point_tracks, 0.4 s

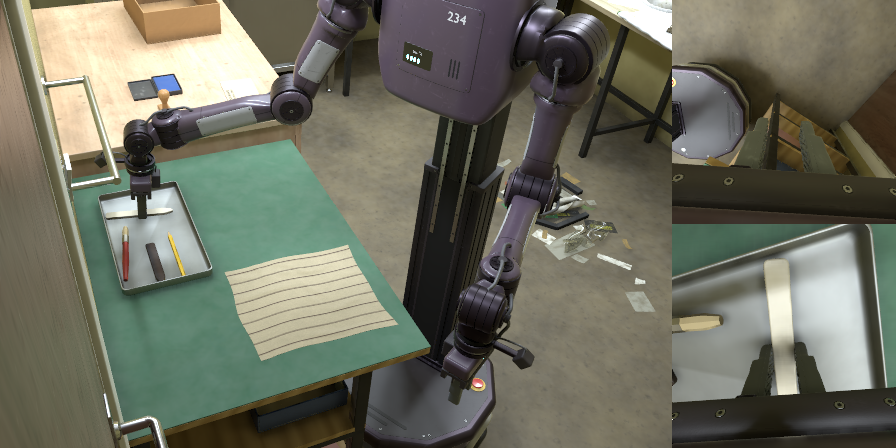R -477 -34 1691, -13 78 61, -22 -63 75, 21. L 223 297 1230, -5 78 63, -60 48 -64, 32. Base. Camera 1086, 5 -77 -63
0: (139.4, 168.9, 1.618)
1: (141.4, 214.4, 1.676)
2: (141.3, 204.1, 1.707)
10: (471.3, 344.1, 1.155)
11: (452.3, 397.9, 1.214)
12: (466.3, 379.6, 1.247)
base: (0.000, 0.000, 0.000)

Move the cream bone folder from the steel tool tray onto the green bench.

0: (139.6, 158.6, 1.595)
1: (141.8, 204.0, 1.657)
2: (141.5, 195.9, 1.681)
10: (471.3, 344.1, 1.155)
11: (452.2, 397.9, 1.214)
12: (466.2, 379.6, 1.247)
